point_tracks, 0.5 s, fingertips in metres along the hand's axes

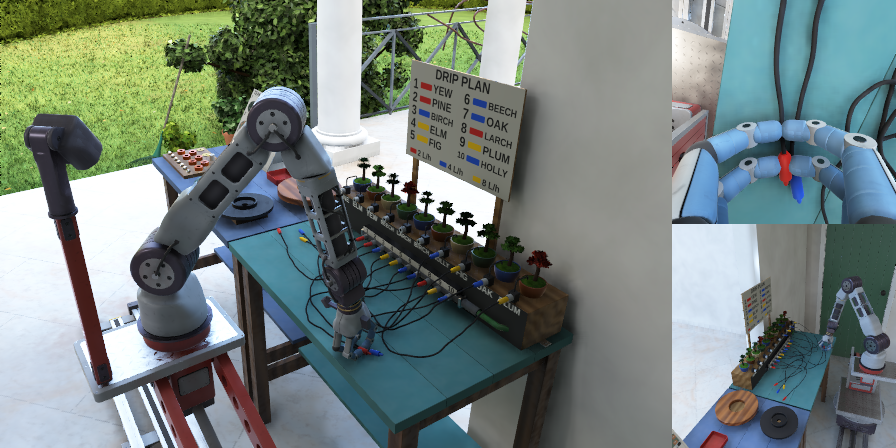R 52 314 1397, 13 81 58, 63 -52 58, 0, tips 18 -8 130, 18 5 131, -18 11 129, -18 -11 129. Base. Camera 915, 0 -89 -46
0: (350.3, 314.3, 1.328)
1: (353.3, 351.0, 1.392)
2: (358.2, 345.9, 1.403)
3 thumb: (0.018, -0.008, 0.130)
4 index: (0.018, 0.005, 0.131)
5 middle: (-0.018, 0.011, 0.129)
6 ring: (-0.018, -0.011, 0.129)
base: (0.000, 0.000, 0.000)

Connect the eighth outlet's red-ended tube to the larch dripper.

0: (350.3, 292.7, 1.307)
1: (353.1, 330.8, 1.371)
2: (357.6, 325.5, 1.384)
3 thumb: (0.018, 0.006, 0.119)
4 index: (0.018, -0.018, 0.112)
5 middle: (-0.018, -0.010, 0.115)
6 ring: (-0.018, 0.010, 0.115)
